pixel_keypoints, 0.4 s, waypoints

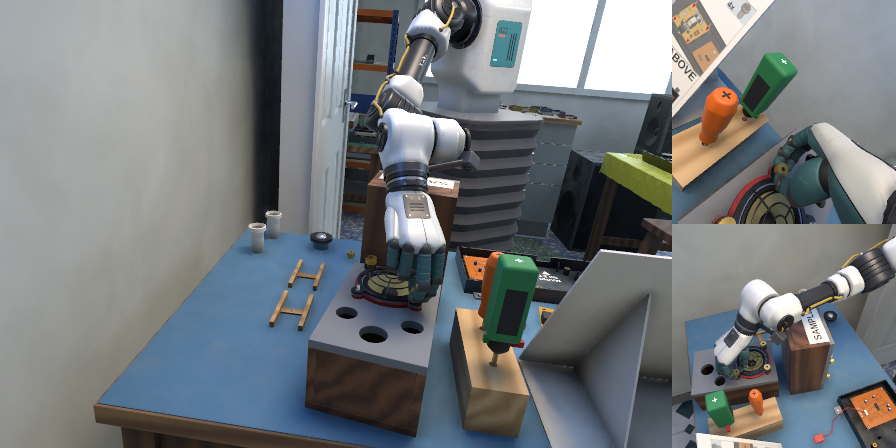R 116 93 657, -7 93 37, 14 37 -92, 7, tips 14 38 122, 24 60 125, 6 60 124, -10 41 61, -21 40 55. Base. Camera 456, 7 -93 -36

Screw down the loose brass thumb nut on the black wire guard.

R592477498583591491577598505t504516494i498489497m500492497r500501496l500501497
